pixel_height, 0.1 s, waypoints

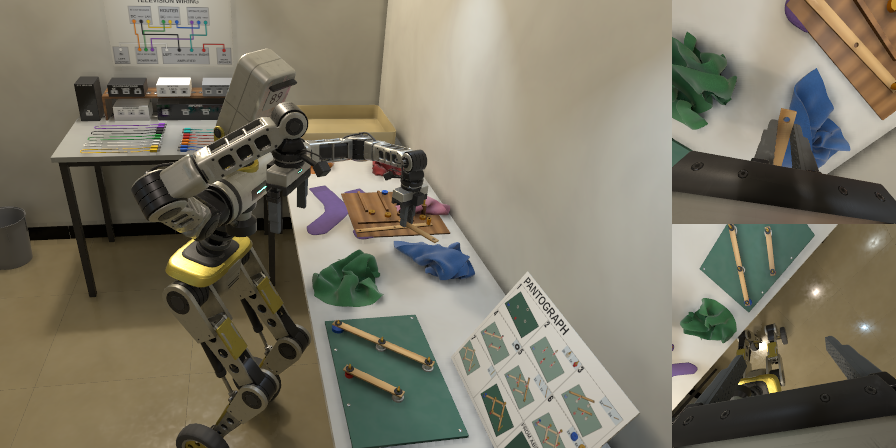R -73 577 1012, 0 100 0, -39 0 -92, 110. L 264 856 1485, 0 100 0, 77 0 63, 19. Base. Camera 999, 2 51 86, 100 -5 0

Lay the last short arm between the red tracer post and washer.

R288213421 L405220143500500500481 B500500500
